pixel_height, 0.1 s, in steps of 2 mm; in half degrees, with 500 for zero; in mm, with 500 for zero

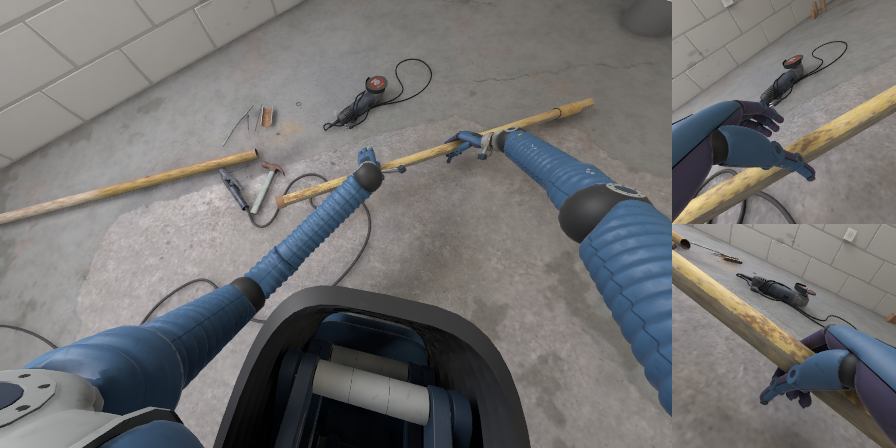R 361 906 609, -43 90 -4, -47 -18 86, 0, tips 14 22 146, 19 43 128, 6 26 103, -8 24 96. L 59 796 489, 27 95 16, 28 8 -96, 84, tips 23 -17 146, 23 -118 139, 6 -113 143, -9 -110 136. Camera 955, -12 93 34, 99 12 0

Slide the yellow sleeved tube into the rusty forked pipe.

R448151034503500499500t492519497i500489494m500495492r501494491 L377172076500500500506t493503498i500502502m501497500r499495501
